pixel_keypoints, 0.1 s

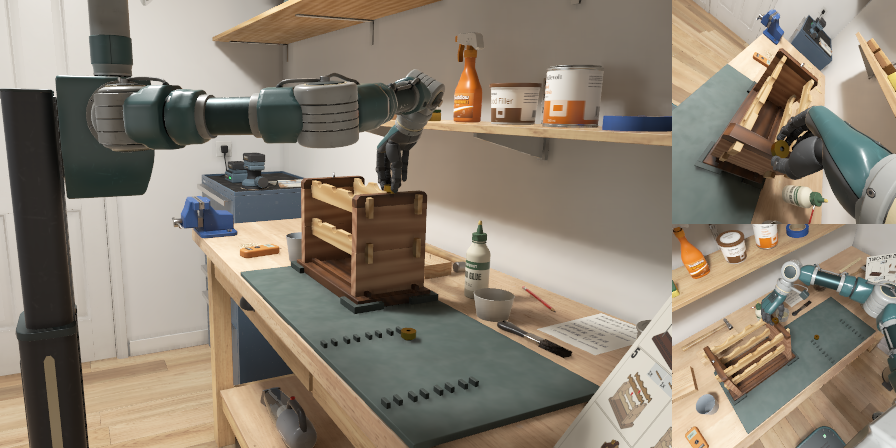R 119 -87 1228, 1 98 20, -35 -18 92, 24, tips 15 26 125, 22 65 126, 4 65 126, -12 61 122, -28 62 109. Base. Camera 448, 1 -98 -21

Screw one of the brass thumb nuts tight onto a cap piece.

R553359500556442506550439493t504534485i499485493m500493495r500501500l500501500 B500500500
